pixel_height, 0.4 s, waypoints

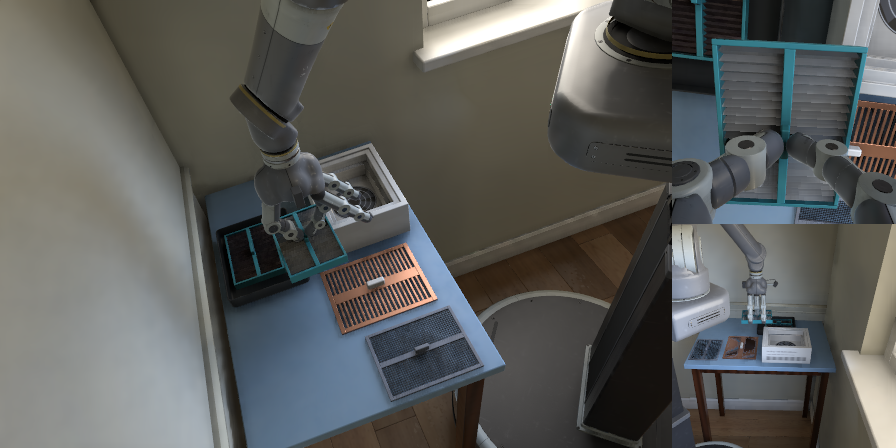R -172 652 593, -3 100 1, 93 3 36, 1, tips 0 -13 176, 30 119 162, 0 12 178, -30 116 165. Base. Camera 806, -12 73 67, 99 17 0

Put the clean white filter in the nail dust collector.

R337171149501506501499t500508497i500499501m500485494r500501498 B500500500
